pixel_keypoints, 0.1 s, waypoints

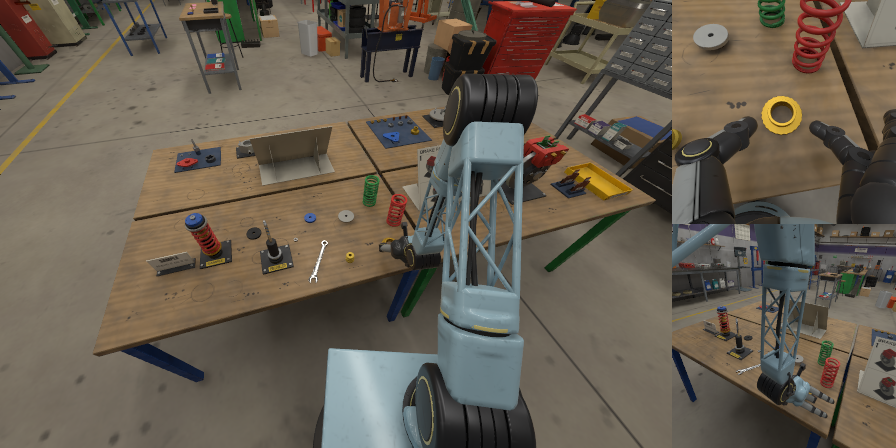R 252 87 1072, -8 -5 100, 99 -9 7, 71, tips 0 -49 176, 30 125 156, 0 46 178, -30 125 156. Camera 935, 0 -65 -76

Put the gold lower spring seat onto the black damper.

R565532529547528526565525525t500502500i500499501m500496500r500499501
